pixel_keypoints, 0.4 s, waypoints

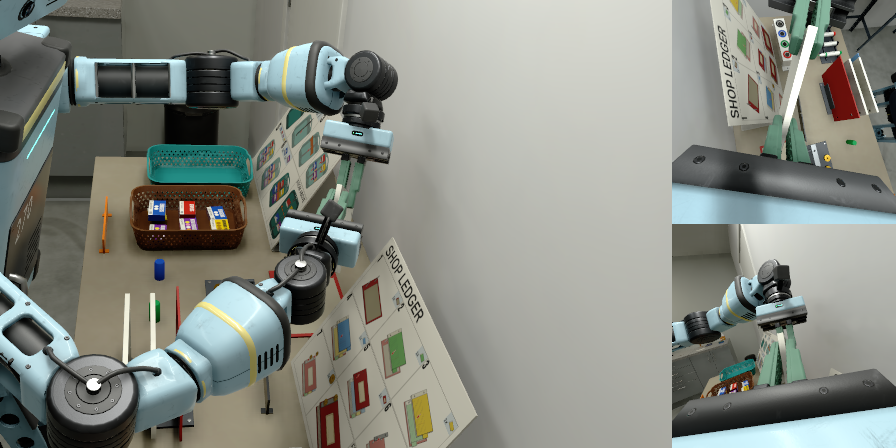R 2 -37 1251, 24 -59 77, 97 20 -14, 8. L 15 -39 1348, -20 98 -6, -97 -20 13, 7. Base. Camera 965, 11 -86 -50

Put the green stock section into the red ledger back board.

R481535503493458501507463502 L523358498493460497523469495 B500500500
